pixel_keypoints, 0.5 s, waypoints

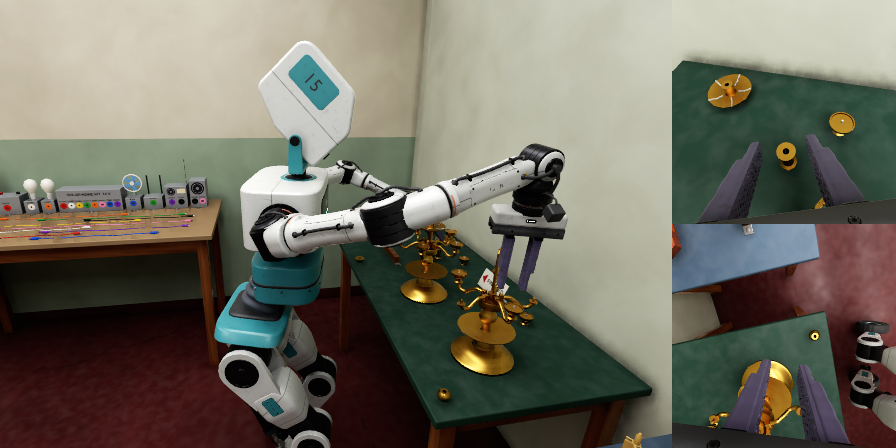R 371 123 811, -1 91 41, -98 -8 15, 32. L 448 53 1711, 57 54 62, 56 29 -77, 54. Base. Camera 741, 2 -94 -34

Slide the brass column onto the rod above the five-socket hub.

R686509500 L589513521607538521595529520 B500500500
